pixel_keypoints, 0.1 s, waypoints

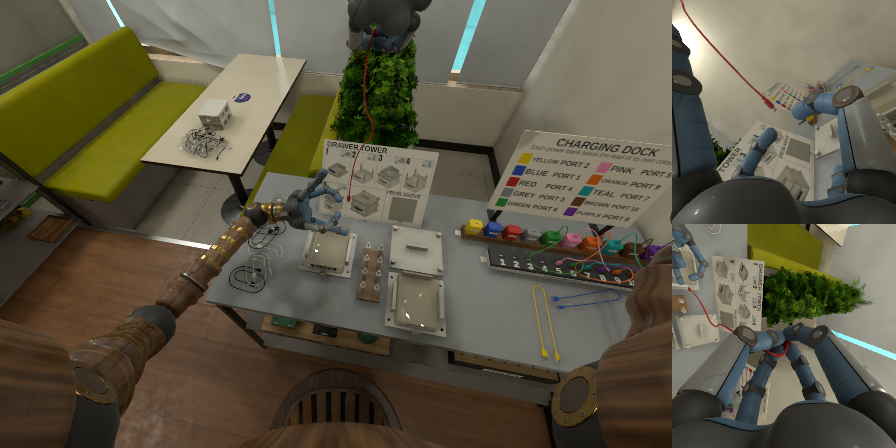R 71 -349 491, 0 -12 99, 71 -70 -9, 7, tips 0 -11 177, 15 -4 180, -2 15 178, -13 -1 178. L 14 -52 806, 97 -8 -22, -6 82 -57, 37, tips 0 28 163, 145 0 159, 0 -28 163, -146 0 158. Base. Head 0 54. Camera 885, 0 -59 -81

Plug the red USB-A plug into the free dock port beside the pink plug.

R548146502533223501540211502t500500500i491504495m502494497r505500498 L468472502504480501506461494t500496500i502500498m500504500r500500500 B500500500 E500504
